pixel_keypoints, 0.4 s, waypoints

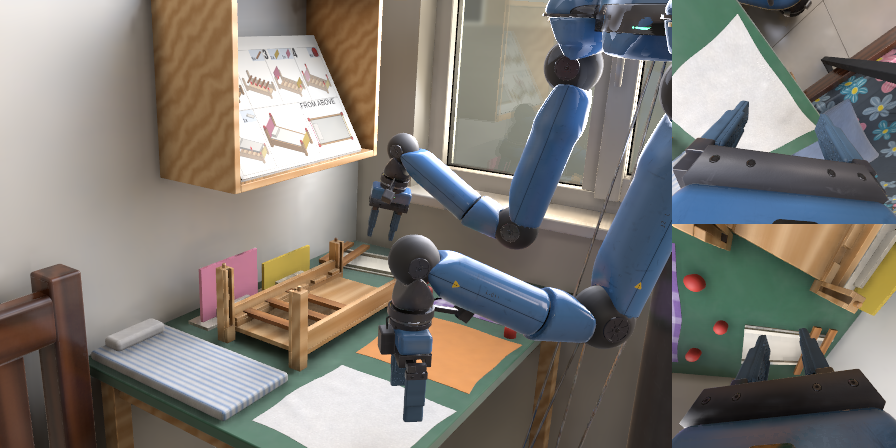R 112 20 1728, -21 89 42, -98 -20 -5, 42. L 109 266 1078, -2 96 29, 10 29 -95, 94. Base. Camera 1399, 2 -96 -29

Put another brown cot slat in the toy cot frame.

R558451557561519547538510558 L573648500
